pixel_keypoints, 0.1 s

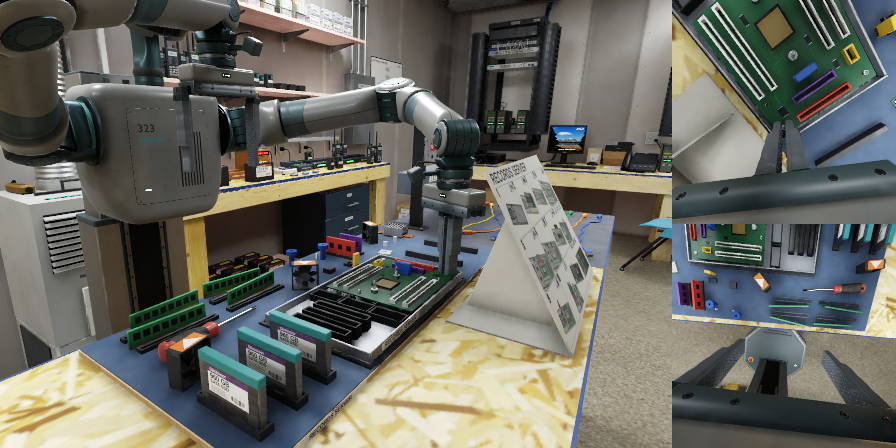R -209 -114 740, 0 97 24, -63 19 -75, 128. L 228 89 811, 0 97 24, -45 -21 87, 7. Camera 325, 0 -97 -24

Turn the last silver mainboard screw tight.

R383307500 L614479501609561498610567503
